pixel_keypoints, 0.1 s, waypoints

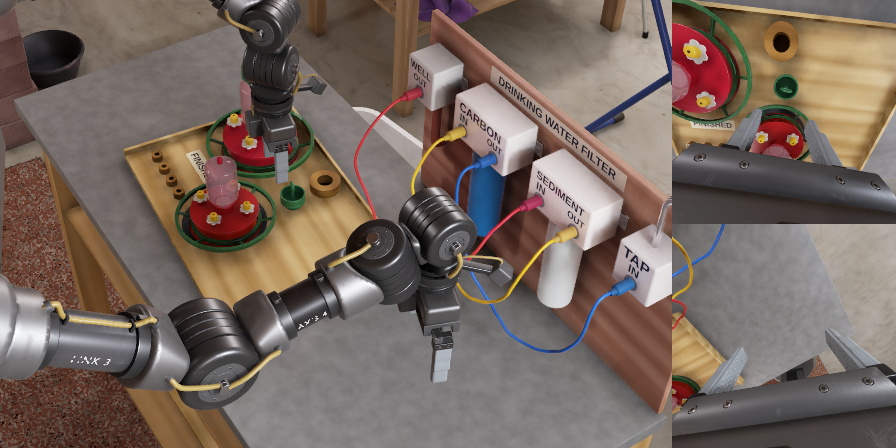R 122 152 1486, 0 71 70, 18 69 -70, 110. L -103 -104 1915, 0 72 70, 32 66 -68, 61. Camera 1388, 0 -71 -70

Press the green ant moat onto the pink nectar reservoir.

R594577499 L446333508456436509441393508
